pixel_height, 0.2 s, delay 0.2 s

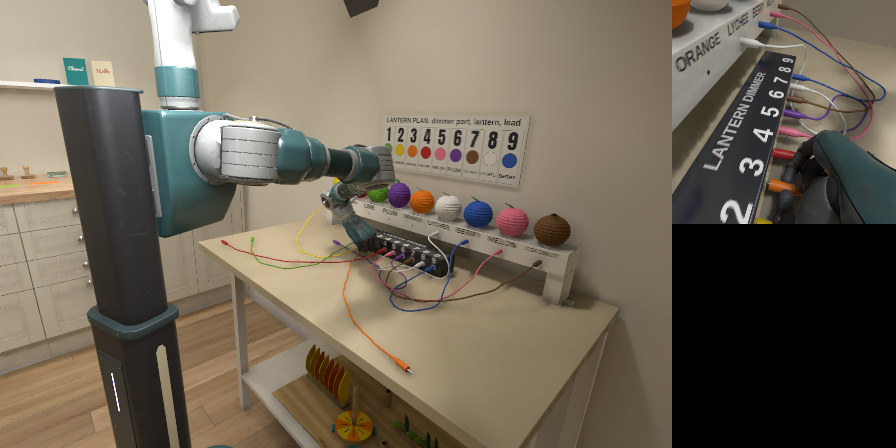R 130 425 1118, 33 89 32, 54 11 -84, 0, tips 15 37 105, 18 58 108, 7 45 63, -10 43 56, -22 42 51. Base. Camera 442, 1 29 96, 100 -2 0

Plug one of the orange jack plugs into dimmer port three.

R374248017500500499500t501506498i501493497m500500500r500500500l500500500
